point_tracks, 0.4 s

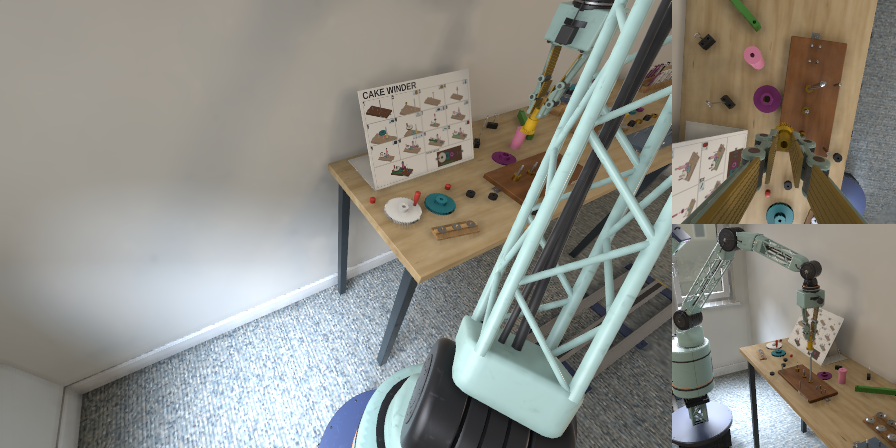R 596 -341 835, 0 68 73, 44 66 -61, 19. Base. Camera 608, 0 -68 -73
0: (563.0, 61.3, 0.748)
1: (533.2, 103.6, 0.847)
2: (545.0, 109.1, 0.823)
base: (0.000, 0.000, 0.000)

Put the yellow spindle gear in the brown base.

0: (608.4, 44.1, 0.715)
1: (573.7, 90.9, 0.812)
2: (583.9, 94.9, 0.793)
